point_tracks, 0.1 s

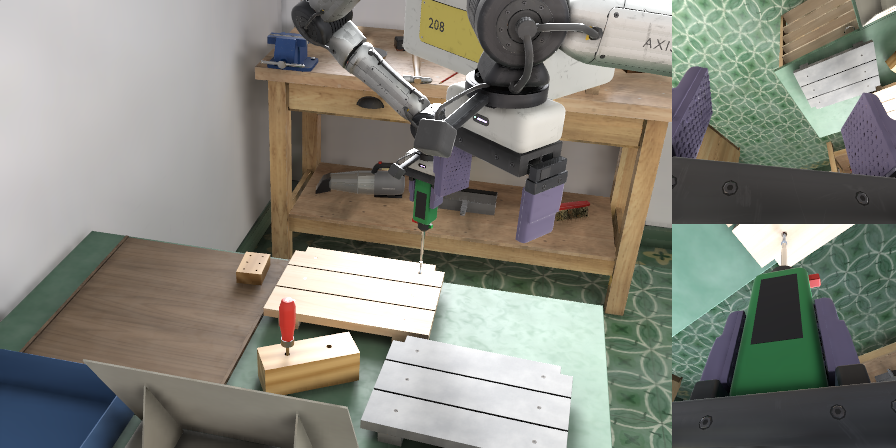R 198 -59 1813, -2 87 50, -78 -32 53, 42. L 143 -21 756, -2 87 50, -60 -41 69, 94. Base. Camera 1088, 2 -87 -50
0: (429.3, 146.4, 1.753)
1: (437.1, 200.6, 1.796)
2: (413.5, 192.0, 1.829)
10: (506.9, 74.5, 0.696)
11: (448.0, 176.9, 0.795)
12: (538.8, 225.3, 0.717)
base: (0.000, 0.000, 0.000)

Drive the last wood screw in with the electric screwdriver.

0: (429.2, 148.6, 1.756)
1: (435.0, 201.9, 1.802)
2: (415.2, 194.7, 1.829)
10: (506.7, 74.6, 0.696)
11: (447.9, 176.9, 0.795)
12: (538.6, 225.3, 0.717)
